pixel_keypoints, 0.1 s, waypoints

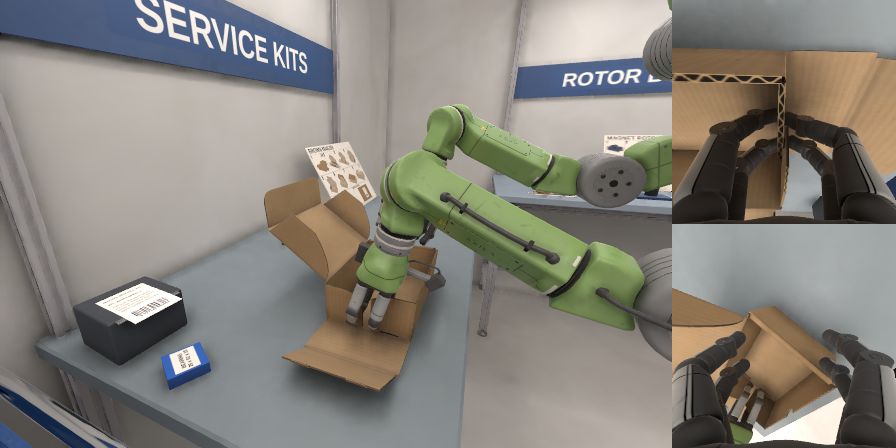R 154 15 717, -36 90 23, 92 30 26, 85, tips 19 -50 147, 18 51 147, -18 51 147, -18 -51 147. L 53 166 530, -22 88 41, -43 29 -85, 0, tips 15 5 140, 18 -10 143, -18 -4 142, -18 11 144. Base. Camera 1207, -2 -95 -31

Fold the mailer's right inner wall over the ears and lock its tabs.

R582435517546501520586517486t500501500i500500500m500500500r500500500 L549556500527646499531637499t500492495i500508497m500507496r500493497 B500500500
